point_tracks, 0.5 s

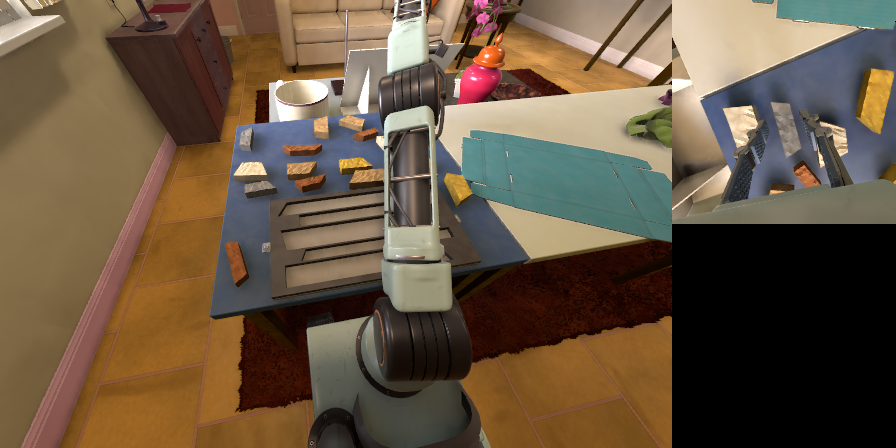R 236 -358 735, 24 56 79, 6 81 -59, 56. Base. Camera 1253, 0 -59 -81
0: (407.8, 74.0, 0.639)
1: (404.3, 108.1, 0.757)
2: (410.0, 120.1, 0.712)
base: (0.000, 0.000, 0.000)

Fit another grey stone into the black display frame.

0: (407.7, 76.3, 0.644)
1: (404.3, 109.6, 0.761)
2: (410.0, 121.7, 0.717)
